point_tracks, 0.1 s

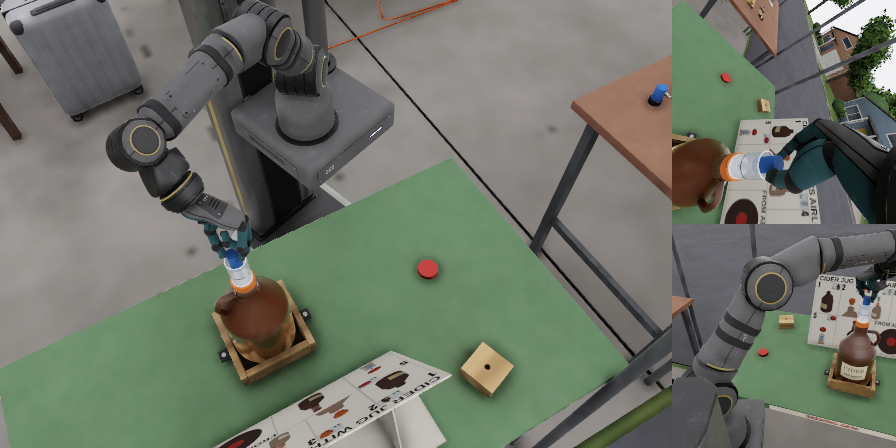R -160 45 858, 1 78 63, 98 12 -15, 8, tips 13 25 104, 13 54 105, 5 37 56. Base. Camera 1066, -5 -55 -84
0: (220.5, 188.8, 0.783)
1: (222.3, 251.4, 0.860)
2: (239.7, 253.6, 0.856)
3: (0.013, 0.025, 0.104)
4: (0.013, 0.054, 0.105)
5: (0.005, 0.037, 0.056)
base: (0.000, 0.000, 0.000)

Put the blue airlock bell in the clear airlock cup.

0: (221.6, 192.3, 0.790)
1: (225.6, 254.3, 0.867)
2: (237.9, 255.9, 0.864)
3: (0.013, 0.030, 0.103)
4: (0.014, 0.049, 0.104)
